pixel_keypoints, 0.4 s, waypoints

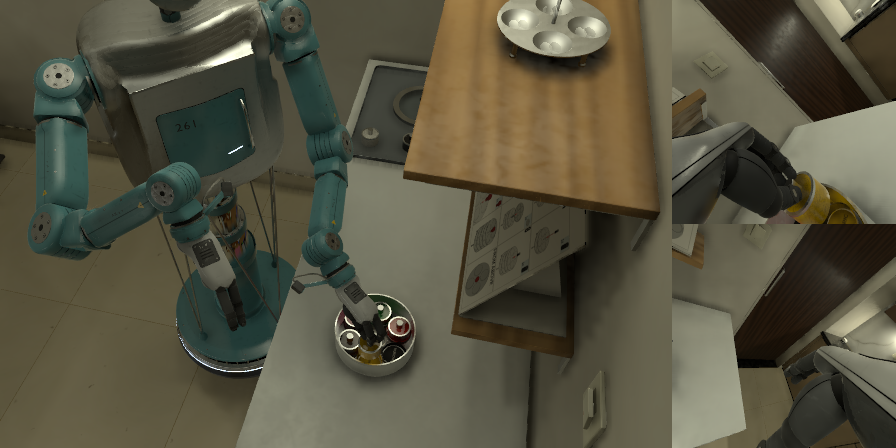R -194 128 1092, 2 63 78, 47 68 -56, 96, tips 15 -12 123, 21 106 124, 4 106 125. L 70 246 1339, 24 79 57, -61 -33 72, 7, tips 15 -34 124, 21 -57 125, 4 -57 125. Base. Camera 1319, -2 -63 -78

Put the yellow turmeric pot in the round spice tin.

R378547500 L519627531527681528533688532t500488496i500507498m500505498 B500500500
